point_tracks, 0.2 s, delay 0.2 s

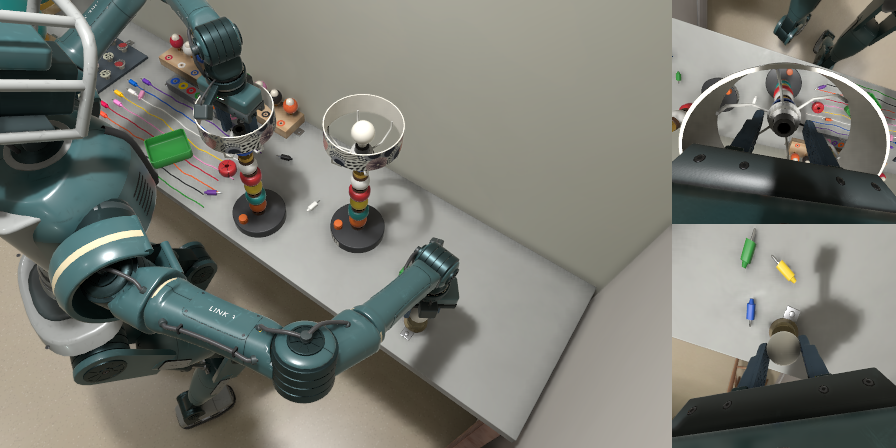R 170 179 1026, 0 53 85, 100 1 -1, 41. L -185 -178 968, 0 52 85, -83 -47 29, 55. Base. Camera 1026, -1 -53 -85
0: (427.4, 285.8, 0.924)
1: (403.4, 310.4, 1.027)
2: (433.6, 310.9, 1.026)
10: (227.3, 83.1, 0.866)
11: (224.0, 122.3, 0.979)
12: (254.1, 138.7, 0.958)
base: (0.000, 0.000, 0.000)

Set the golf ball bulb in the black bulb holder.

0: (429.8, 268.0, 0.868)
1: (405.2, 296.1, 0.970)
2: (435.0, 295.0, 0.971)
10: (218.8, 49.9, 0.807)
11: (216.2, 95.9, 0.920)
12: (248.3, 112.4, 0.899)
